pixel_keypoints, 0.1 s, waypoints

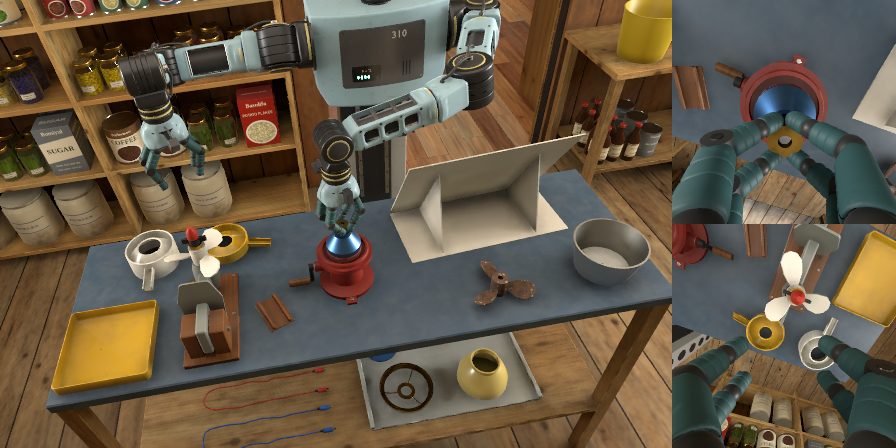R -326 -107 1063, 8 72 69, -86 40 -33, 60, tips 18 -38 131, 19 38 131, -19 40 131, -19 -40 131. L 12 0 1135, 8 72 69, 84 -42 34, 1, tips 20 9 130, 19 -8 130, -19 -9 130, -19 10 130. Base. Camera 1783, -8 -72 -68

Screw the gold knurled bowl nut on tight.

R326347501362410502322433499t500500500i500500500m500500500r500500500 L500434499512491503496504496t499512502i500488501m500488501r500510501 B500500500
